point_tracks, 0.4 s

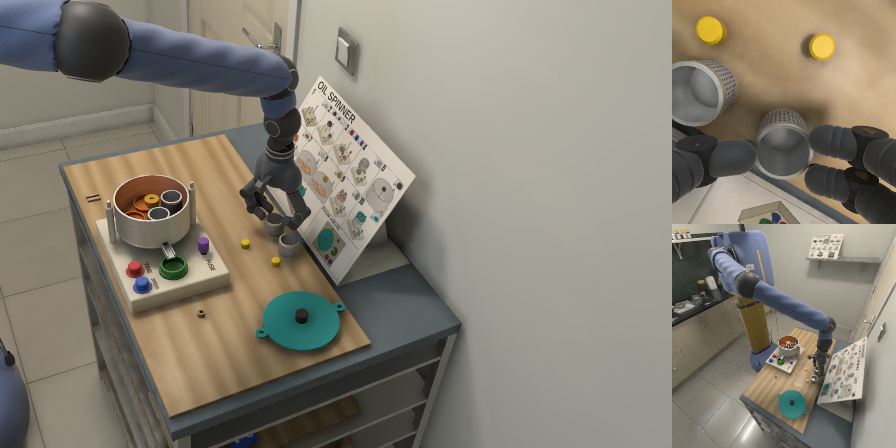R -139 -12 1647, -12 75 66, -85 -41 32, 34, tips 0 -30 159, 15 26 160, -15 26 160. Base. Camera 1141, 11 -75 -65
0: (277.0, 175.9, 1.568)
1: (283.5, 222.6, 1.638)
2: (264.0, 212.9, 1.655)
3: (0.000, -0.030, 0.159)
4: (0.015, 0.026, 0.160)
5: (-0.015, 0.026, 0.160)
base: (0.000, 0.000, 0.000)

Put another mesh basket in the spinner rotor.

0: (278.0, 164.3, 1.549)
1: (281.7, 211.0, 1.620)
2: (267.7, 203.9, 1.633)
3: (0.000, -0.026, 0.157)
4: (0.015, 0.024, 0.160)
5: (-0.015, 0.023, 0.159)
